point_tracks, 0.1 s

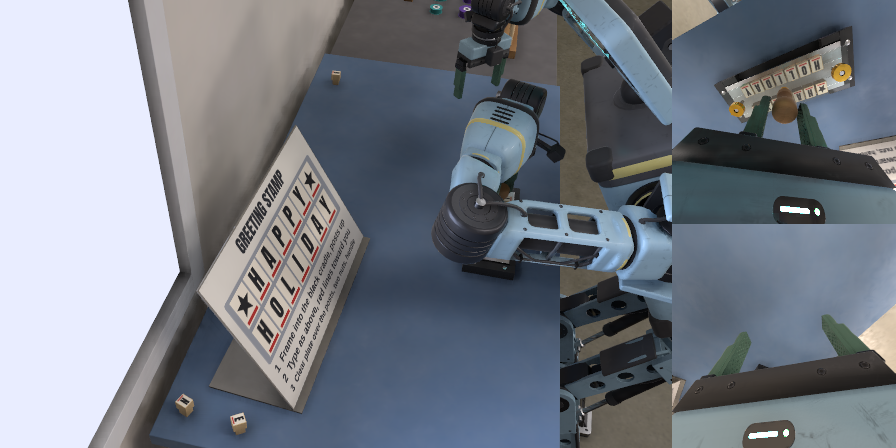R 324 -317 1638, -2 73 69, 86 -34 39, 100. L 324 -65 1409, -2 72 69, -73 46 -50, 38. Base. Camera 1033, 2 -72 -69
0: (485.2, 37.7, 1.556)
1: (455.6, 92.0, 1.615)
2: (496.4, 78.3, 1.662)
10: (511.2, 141.1, 1.326)
11: (490.3, 196.4, 1.394)
12: (508.4, 183.5, 1.423)
base: (0.000, 0.000, 0.000)

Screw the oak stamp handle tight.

0: (485.2, 37.7, 1.555)
1: (455.6, 92.0, 1.615)
2: (496.4, 78.2, 1.661)
10: (511.6, 140.6, 1.323)
11: (497.5, 199.8, 1.384)
12: (502.4, 179.3, 1.429)
